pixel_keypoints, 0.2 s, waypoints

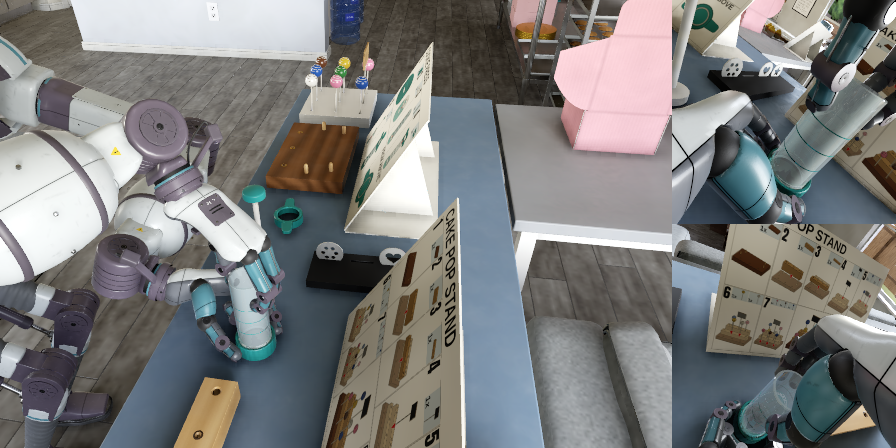R -131 93 762, 5 78 62, 77 37 -52, 45, tips 22 24 153, 34 89 154, 9 89 154. L -133 183 837, 59 77 -25, -76 41 -51, 38, tips 22 -18 153, 21 -96 155, 9 -55 79. Base. Camera 667, -1 -80 -61

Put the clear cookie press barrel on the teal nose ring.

R399497504406578501418609499t501512498i500494499m500495499 L379579501407676506428657497t500488499i501513499m500500500 B501500500
